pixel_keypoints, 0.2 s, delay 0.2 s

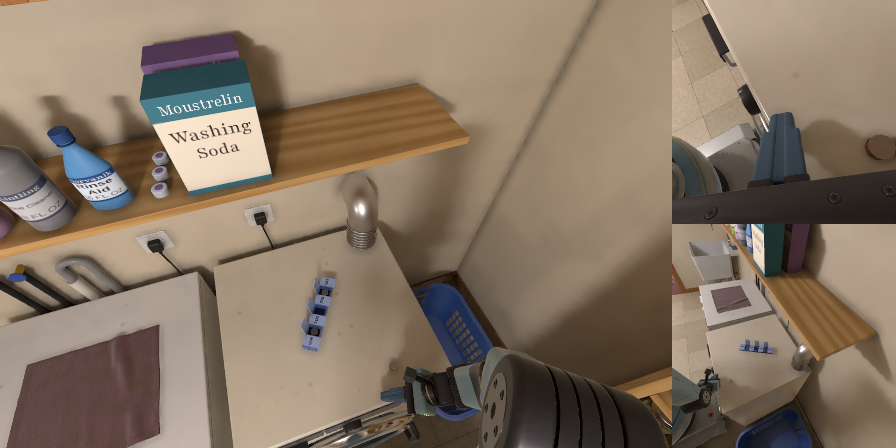R 131 439 828, -70 42 58, 4 -78 62, 0. Camera 949, -2 -62 -78

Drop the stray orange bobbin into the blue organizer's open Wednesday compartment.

R602734485558755477561714510
